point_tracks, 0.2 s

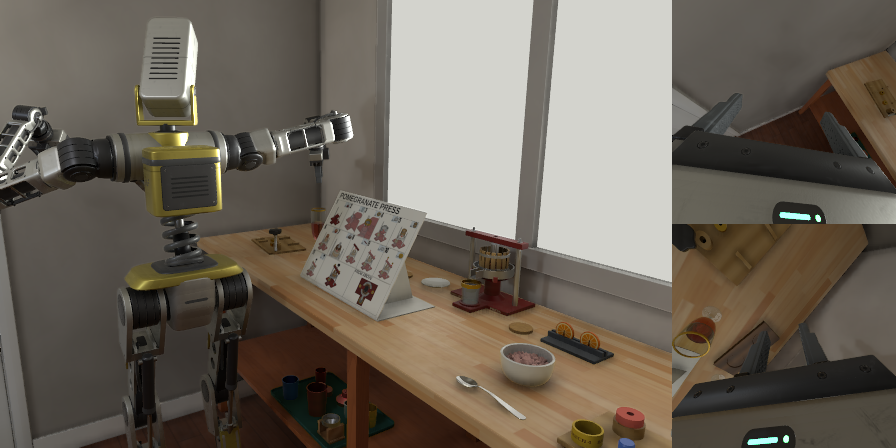R -63 -179 2034, 8 85 52, 4 -53 85, 41. L -881 -213 1725, 4 46 89, 100 2 -5, 110. Base. Camera 551, 0 -98 -22
0: (315.4, 146.8, 1.971)
1: (317.8, 179.7, 2.008)
2: (318.9, 172.4, 2.060)
10: (42.3, 134.2, 1.618)
11: (81.3, 157.0, 1.721)
12: (42.0, 156.6, 1.728)
base: (0.000, 0.000, 0.000)

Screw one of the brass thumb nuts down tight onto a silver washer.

0: (310.1, 156.0, 1.983)
1: (311.8, 188.8, 2.014)
2: (309.2, 182.3, 2.067)
10: (42.3, 134.2, 1.618)
11: (81.3, 157.0, 1.722)
12: (42.0, 156.6, 1.728)
